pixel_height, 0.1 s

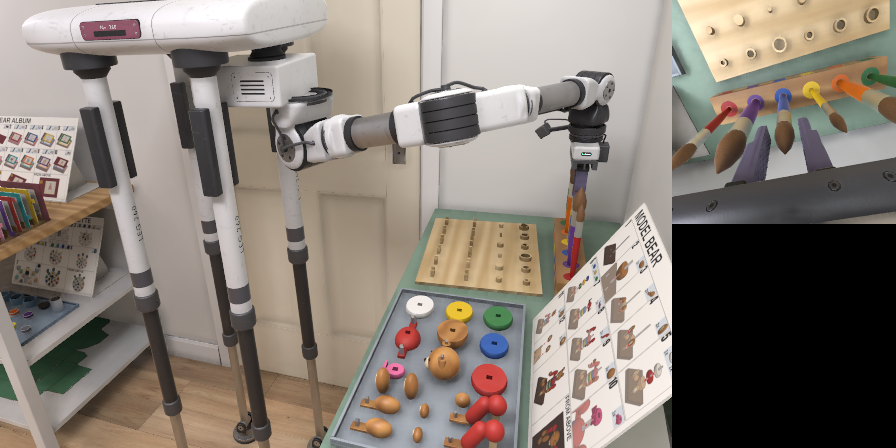R 496 428 1041, 1 100 1, 35 -1 94, 32. Base. Camera 615, -3 41 91, 100 6 0

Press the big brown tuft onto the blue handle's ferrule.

R579181215 B500500500
